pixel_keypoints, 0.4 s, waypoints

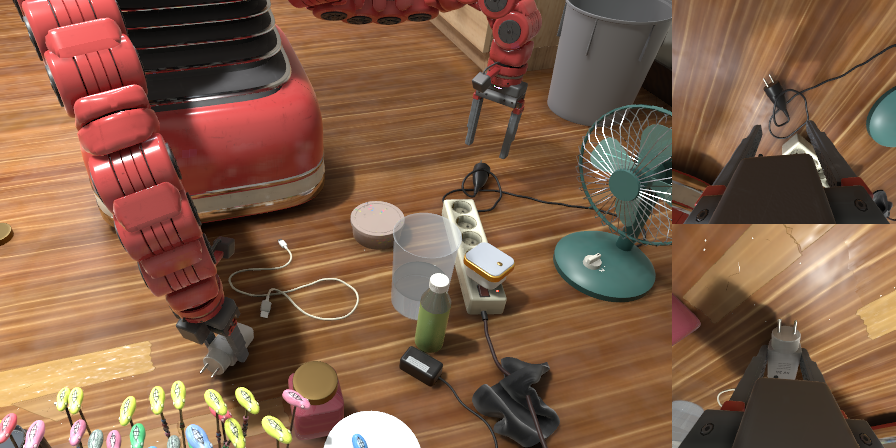R -165 186 834, 9 61 79, -91 -26 31, 43. L 300 -157 1103, -6 80 60, 77 43 -48, 65. Camera 713, 0 -76 -65

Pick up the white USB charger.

R368631508406698508377679506 L663296500
